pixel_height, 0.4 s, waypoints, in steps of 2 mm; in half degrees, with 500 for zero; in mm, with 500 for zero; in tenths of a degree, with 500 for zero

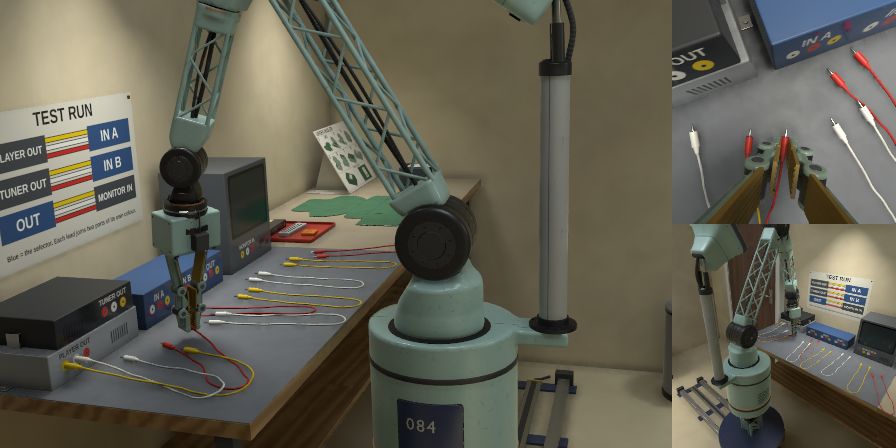R -343 585 1696, -7 99 8, 74 0 67, 10. Base. Camera 1434, -1 23 97, 100 5 0

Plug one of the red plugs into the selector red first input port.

R185294445500482500490 B500500500
